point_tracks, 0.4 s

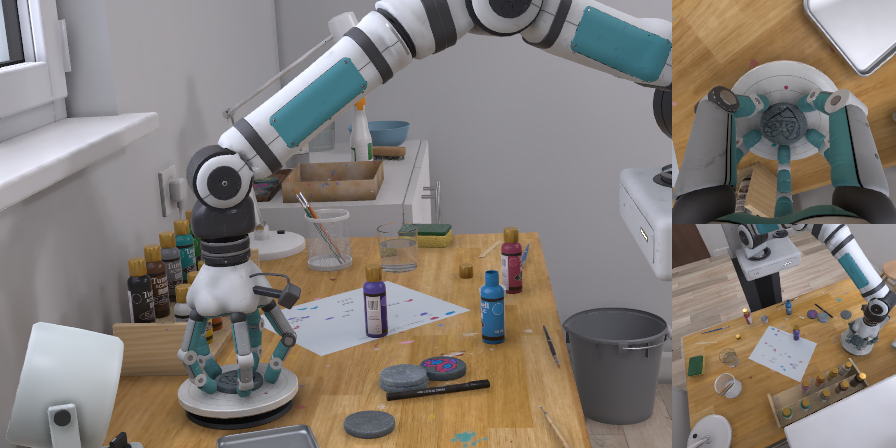R -123 188 1251, 6 97 24, -100 5 4, 62, tips 0 -41 146, 37 -12 145, 22 31 145, -23 31 145, -37 -12 145. Camera 1268, -6 -97 -24
0: (227.8, 281.9, 1.223)
1: (269.1, 372.1, 1.250)
2: (203.6, 375.3, 1.253)
3: (0.000, -0.041, 0.146)
4: (0.037, -0.012, 0.145)
5: (0.022, 0.031, 0.145)
6: (-0.023, 0.031, 0.145)
7: (-0.037, -0.012, 0.145)

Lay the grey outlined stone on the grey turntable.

0: (226.9, 272.9, 1.220)
1: (269.5, 363.4, 1.247)
2: (201.5, 366.8, 1.251)
3: (0.000, -0.043, 0.146)
4: (0.038, -0.013, 0.146)
5: (0.023, 0.031, 0.145)
6: (-0.023, 0.033, 0.145)
7: (-0.040, -0.013, 0.145)
